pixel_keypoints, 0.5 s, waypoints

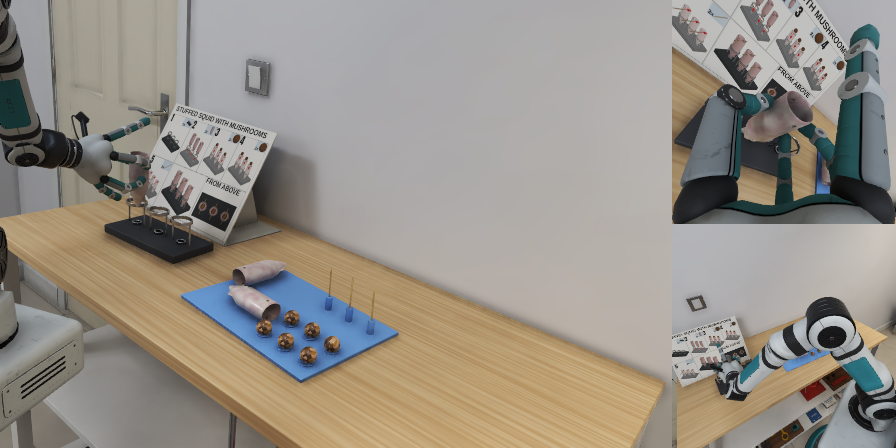R -445 -126 1302, 58 10 81, 68 49 -55, 43, tips 0 -32 146, 100 -33 140, 15 21 146, -17 25 145, -89 -29 145. Base. Camera 1372, 11 -94 -34

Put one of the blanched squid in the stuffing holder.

R244388550292393535300404538t501516493i500500500m496485493r501493498l500500500 B500500500
